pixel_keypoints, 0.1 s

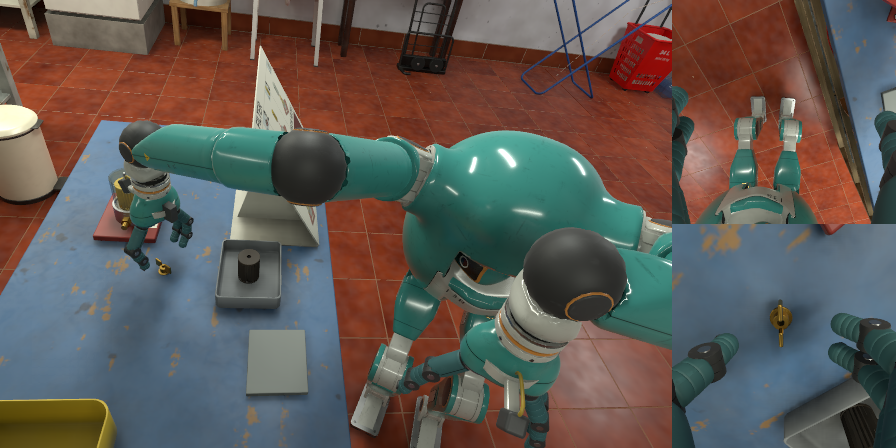R -327 49 837, -15 73 67, 51 -52 69, 65, tips 0 -41 145, 12 41 147, -12 40 146. L 152 210 508, -15 73 67, -93 -32 15, 126, tips 0 75 145, 12 -74 147, -12 -74 147. Base. Camera 1479, 15 -73 -67

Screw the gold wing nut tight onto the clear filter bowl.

R318471505310560509341526501t500505500i500495500m500495500 L675688500 B500500500
